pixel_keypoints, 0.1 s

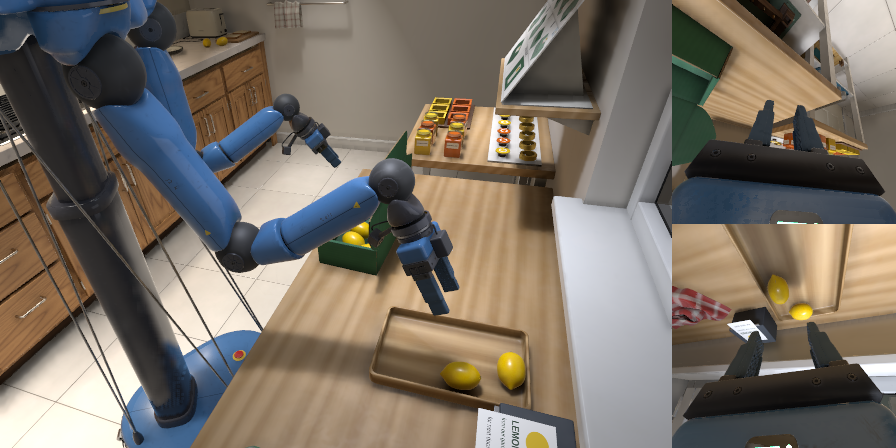R 190 125 753, 44 87 21, 45 -42 79, 62. L -5 -201 1344, 61 59 53, -19 -54 82, 30. Base. Camera 728, -6 -83 -56

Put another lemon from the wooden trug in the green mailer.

R605552493615664497624627503 L473363500 B500500500
